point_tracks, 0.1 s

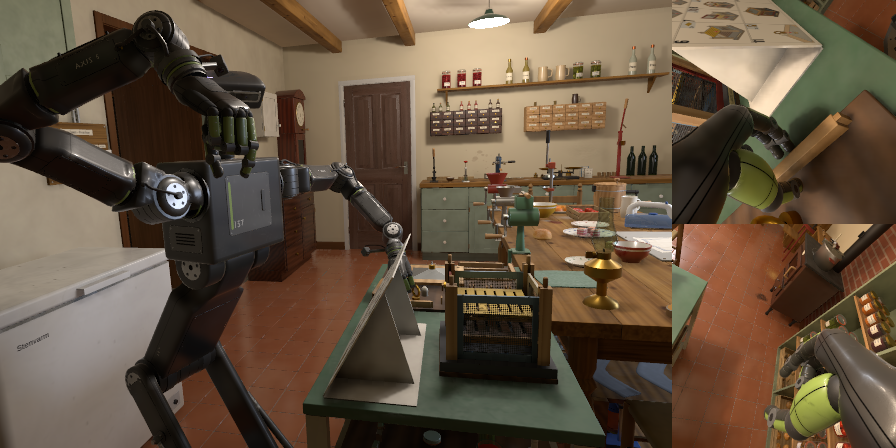R -157 -83 676, 4 98 17, 87 5 -49, 22, tips 15 21 124, 15 72 125, 6 43 74, -10 40 66, -21 39 60. L 212 240 1414, 33 94 8, 25 -17 95, 30, tips 15 -25 125, 23 -69 126, 6 -69 125, -10 -40 66, -22 -39 59. Base. Camera 514, -4 -98 -17
0: (223.5, 84.6, 0.655)
1: (219.9, 167.9, 0.686)
2: (241.0, 167.6, 0.665)
3: (0.015, 0.021, 0.124)
4: (0.015, 0.072, 0.125)
5: (0.006, 0.043, 0.074)
6: (-0.010, 0.040, 0.066)
7: (-0.021, 0.039, 0.060)
10: (390.2, 263.8, 1.405)
11: (403.4, 297.0, 1.438)
12: (401.7, 302.2, 1.390)
13: (0.015, -0.025, 0.125)
14: (0.023, -0.069, 0.126)
15: (0.006, -0.069, 0.125)
16: (-0.010, -0.040, 0.066)
17: (-0.022, -0.039, 0.059)
base: (0.000, 0.000, 0.000)

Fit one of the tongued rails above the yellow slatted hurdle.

0: (223.7, 84.6, 0.655)
1: (220.1, 167.9, 0.686)
2: (241.1, 167.6, 0.665)
5: (0.006, 0.043, 0.075)
10: (390.2, 263.7, 1.405)
11: (403.3, 297.3, 1.434)
12: (401.8, 301.7, 1.394)
13: (0.015, -0.032, 0.125)
14: (0.023, -0.063, 0.126)
15: (0.006, -0.064, 0.125)
16: (-0.010, -0.040, 0.065)
17: (-0.021, -0.039, 0.060)
